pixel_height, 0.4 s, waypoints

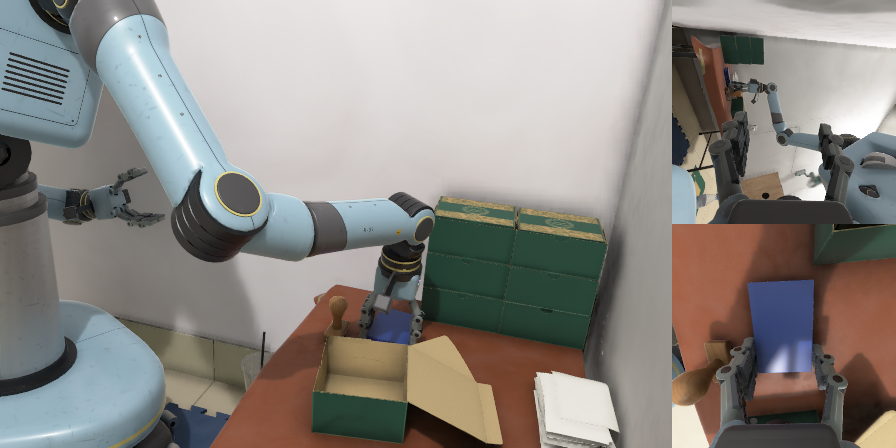R 122 533 899, -1 99 17, 95 6 -30, 67. L -362 400 1183, 87 -29 -40, -27 -96 12, 84. Camera 547, 2 35 94, 100 -6 0

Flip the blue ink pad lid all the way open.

R389334014499500501515 L149195147500500500500
